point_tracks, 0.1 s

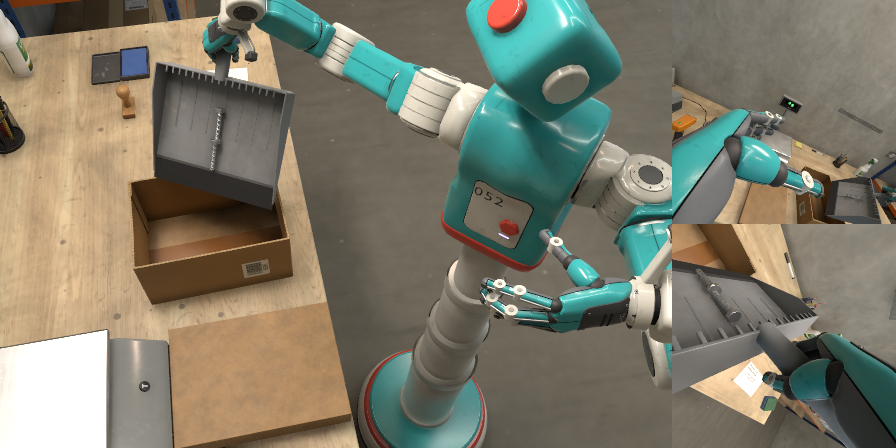R -184 -285 1040, 19 22 96, -98 14 16, 5, tips 12 22 83, 17 49 86, 3 25 70, -5 20 58, -13 24 59. L 160 33 525, -64 -53 55, 76 -56 35, 63, tips 10 8 81, 14 -69 82, 3 -70 83, -8 -70 80, -19 -69 68. Camera 1958, 1 -57 -82
0: (200.3, 19.6, 0.925)
1: (235.0, 56.2, 1.038)
2: (221.1, 58.9, 1.042)
3: (0.012, 0.022, 0.083)
4: (0.017, 0.049, 0.086)
5: (0.003, 0.025, 0.070)
6: (-0.005, 0.020, 0.058)
7: (-0.013, 0.024, 0.059)
10: (646.4, 350.4, 0.459)
11: (548.9, 234.1, 0.539)
12: (486.5, 289.4, 0.511)
13: (0.010, 0.008, 0.081)
14: (0.014, -0.069, 0.082)
15: (0.003, -0.070, 0.083)
16: (-0.008, -0.070, 0.080)
17: (-0.019, -0.069, 0.068)

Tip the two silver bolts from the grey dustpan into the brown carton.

0: (197.4, 18.7, 0.925)
1: (230.9, 56.1, 1.038)
2: (219.9, 58.2, 1.042)
3: (0.009, 0.027, 0.082)
4: (0.016, 0.043, 0.084)
5: (0.003, 0.026, 0.070)
6: (-0.004, 0.019, 0.050)
7: (-0.012, 0.024, 0.060)
10: (644.3, 350.4, 0.459)
11: (547.2, 234.1, 0.539)
12: (484.7, 289.5, 0.511)
